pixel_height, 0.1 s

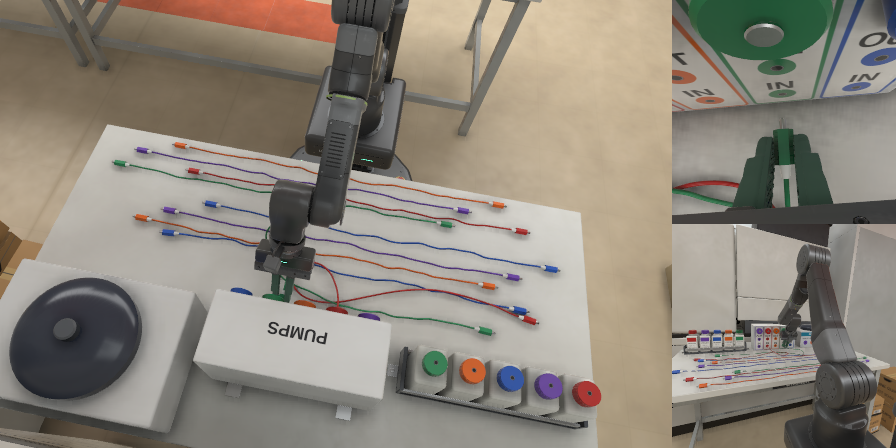R -60 927 312, -9 86 -51, -98 1 19, 14. Base. Camera 972, 5 89 46, 100 -6 0

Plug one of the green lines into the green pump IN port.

R280297042500500500486 B500500500
